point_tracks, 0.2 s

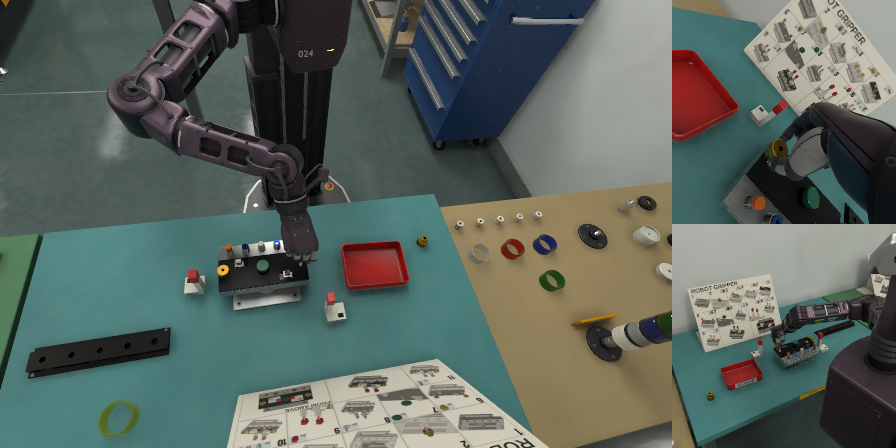R -63 61 696, -10 51 85, 37 82 -45, 10, tips 13 24 104, 14 55 105, 5 37 53, -8 34 48, -18 33 43. Base. Camera 749, 10 -51 -85
0: (306.5, 222.8, 0.593)
1: (302.4, 246.0, 0.702)
2: (307.1, 258.3, 0.689)
3: (0.013, 0.024, 0.104)
4: (0.014, 0.055, 0.105)
5: (0.005, 0.037, 0.053)
6: (-0.008, 0.034, 0.048)
7: (-0.018, 0.033, 0.043)
base: (0.000, 0.000, 0.000)

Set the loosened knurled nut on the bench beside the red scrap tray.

0: (323.7, 216.3, 0.613)
1: (318.5, 241.7, 0.720)
2: (320.8, 249.8, 0.711)
3: (0.014, 0.038, 0.100)
4: (0.015, 0.041, 0.101)
6: (-0.008, 0.035, 0.048)
7: (-0.018, 0.034, 0.043)
